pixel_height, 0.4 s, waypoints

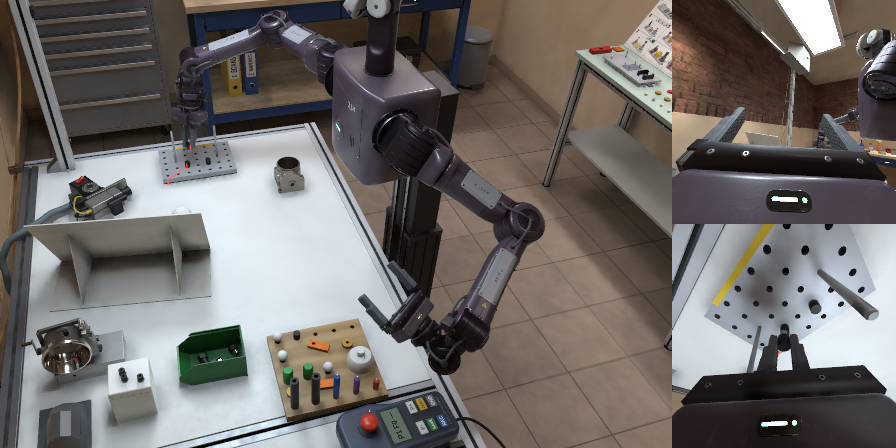R -454 1184 1765, -9 96 -25, 93 -1 -37, 17. L 123 963 928, -69 -57 45, 55 0 83, 110. Base. Camera 1282, 2 65 76, 100 -3 0

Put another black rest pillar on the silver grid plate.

R183143071501501500492 L378282319500500500500 B500500500
